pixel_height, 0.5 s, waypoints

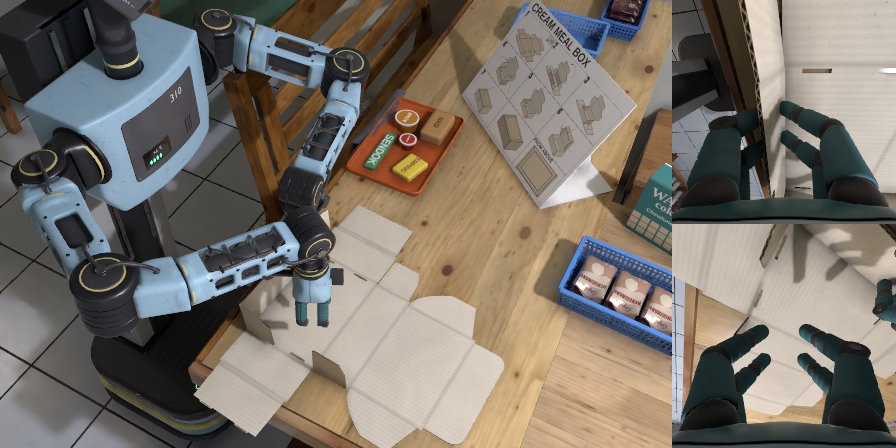R -29 1031 679, 4 100 3, 6 -4 100, 30, tips 19 -23 131, 19 23 131, -19 23 131, -19 -23 131. L -66 1104 849, -4 100 3, 82 5 -57, 0, tips 19 1 129, 19 -11 129, -19 -11 130, -19 2 129. Base. Camera 1139, 1 76 65, 100 -1 0

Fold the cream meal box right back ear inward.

R271283116496401502499i500500500m500500500r500501500 L299260030501500500500t500485492i500530481m500531480r500473480 B500500500
